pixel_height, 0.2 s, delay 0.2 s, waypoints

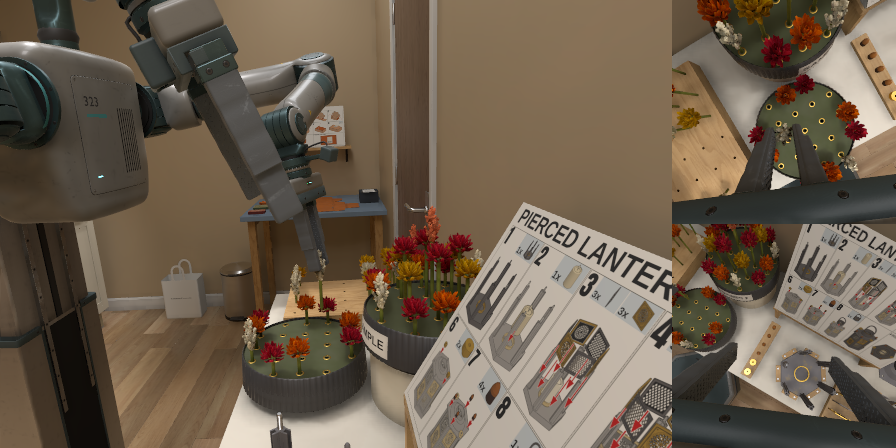R -71 58 394, 35 93 14, 37 0 -93, 128. L -47 249 752, 19 98 -7, -37 0 -93, 24. Base. Camera 475, -1 23 97, 100 5 0

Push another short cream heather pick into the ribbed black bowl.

R265192417500500500500 L319279214500500500492 B500500500
